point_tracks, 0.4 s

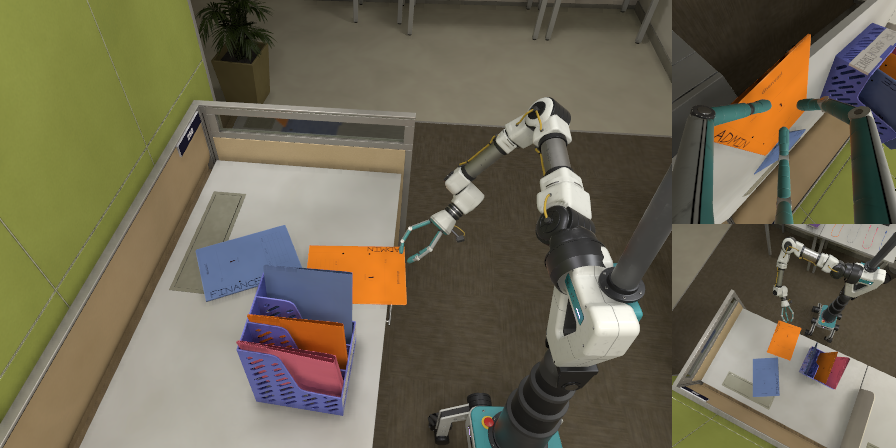R 248 113 1744, -69 70 15, -51 -34 -79, 39, tips 0 -26 199, 23 13 200, -22 13 200. Base. Camera 1452, -4 -67 -74
0: (431.8, 231.3, 1.725)
1: (410.1, 258.1, 1.767)
2: (403.2, 253.1, 1.720)
3: (0.000, -0.026, 0.199)
4: (0.023, 0.013, 0.200)
5: (-0.022, 0.013, 0.200)
base: (0.000, 0.000, 0.000)

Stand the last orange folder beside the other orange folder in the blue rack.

0: (431.2, 231.2, 1.729)
1: (409.7, 258.0, 1.770)
2: (402.7, 253.0, 1.723)
3: (0.000, -0.027, 0.199)
4: (0.024, 0.014, 0.199)
5: (-0.023, 0.013, 0.200)
